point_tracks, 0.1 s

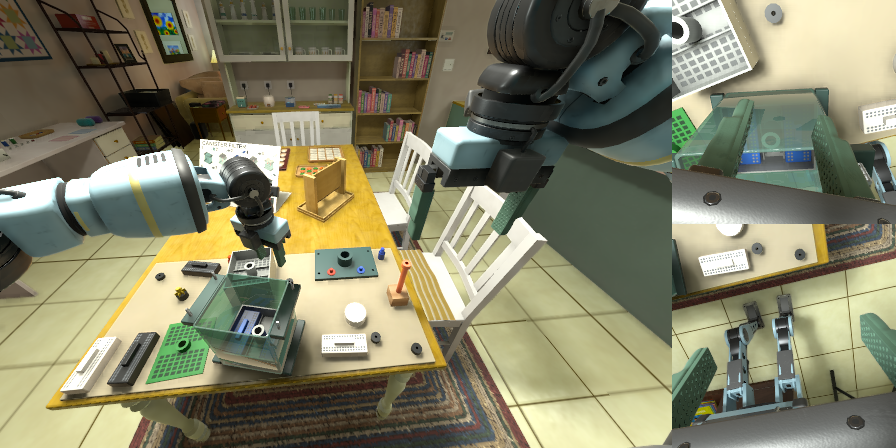R 164 3 297, 0 78 62, 100 -5 7, 110. L -154 79 532, 2 73 68, 91 26 -32, 46. Base. Camera 618, 0 -78 -62
0: (500.1, 131.7, 0.223)
1: (410.7, 228.0, 0.293)
2: (504.5, 222.8, 0.302)
10: (257.3, 218.6, 0.451)
11: (282.0, 260.7, 0.522)
12: (259.3, 252.0, 0.543)
base: (0.000, 0.000, 0.000)

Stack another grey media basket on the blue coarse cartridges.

0: (499.8, 132.0, 0.223)
1: (410.7, 228.1, 0.293)
2: (504.3, 223.0, 0.302)
10: (269.5, 217.8, 0.479)
11: (286.6, 263.1, 0.537)
12: (272.3, 248.6, 0.574)
